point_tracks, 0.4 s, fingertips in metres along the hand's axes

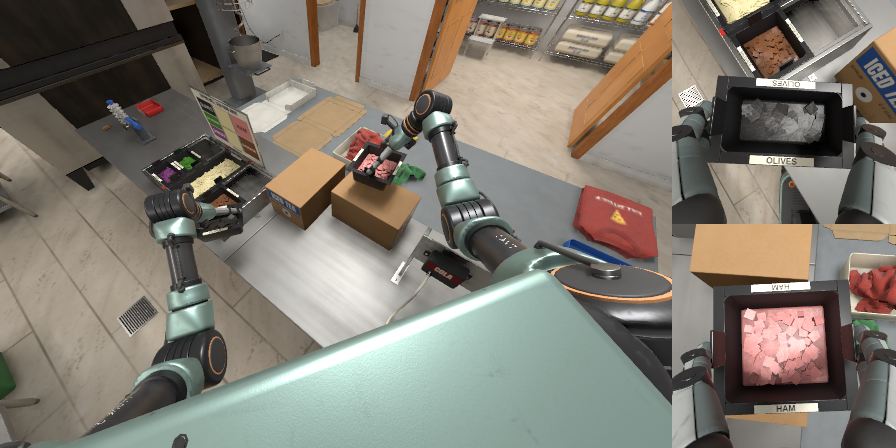R 149 -232 776, -42 29 86, 48 -73 48, 126, tips 0 -83 140, 12 80 142, -12 81 141. L -396 -21 719, -16 6 99, 95 -25 17, 126, tips 0 83 140, 12 -81 142, -12 -82 141. Base. Camera 1689, 0 -55 -83
0: (401.4, 134.2, 0.673)
1: (369.3, 169.0, 0.741)
2: (385.7, 144.1, 0.812)
3 thumb: (0.000, -0.083, 0.140)
4 index: (0.012, 0.080, 0.142)
5 middle: (-0.012, 0.081, 0.141)
10: (194.6, 212.3, 0.601)
11: (235.2, 210.8, 0.731)
12: (187.6, 222.2, 0.707)
13 thumb: (0.000, 0.083, 0.140)
14 index: (0.012, -0.081, 0.142)
15 middle: (-0.012, -0.082, 0.141)
base: (0.000, 0.000, 0.000)

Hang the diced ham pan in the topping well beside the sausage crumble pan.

0: (402.0, 134.0, 0.672)
1: (369.8, 168.8, 0.739)
2: (386.1, 143.8, 0.810)
3 thumb: (0.000, -0.061, 0.148)
4 index: (0.012, 0.063, 0.149)
5 middle: (-0.012, 0.064, 0.148)
10: (194.7, 212.2, 0.599)
11: (235.3, 210.7, 0.730)
12: (187.6, 222.1, 0.705)
13 thumb: (0.000, 0.060, 0.148)
14 index: (0.012, -0.065, 0.148)
15 middle: (-0.012, -0.063, 0.149)
